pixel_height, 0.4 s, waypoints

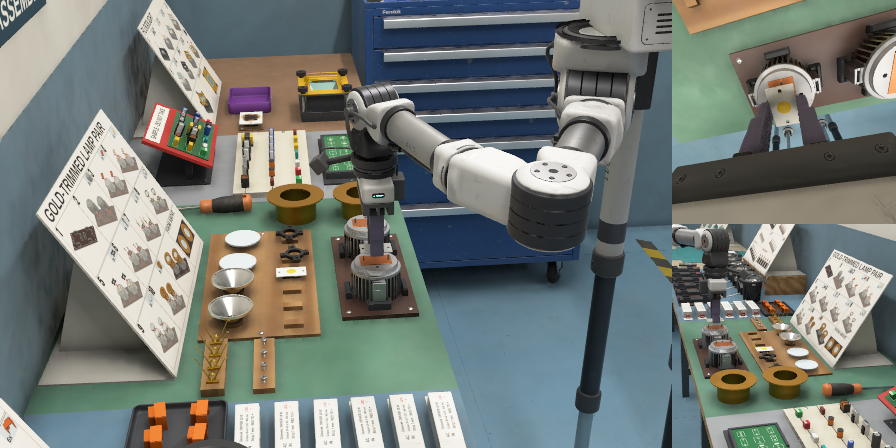R 47 643 1268, 1 100 1, -6 -1 100, 29. Base. Camera 741, -1 43 90, 100 2 0

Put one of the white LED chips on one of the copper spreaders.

R375246090500500500492 B500500500
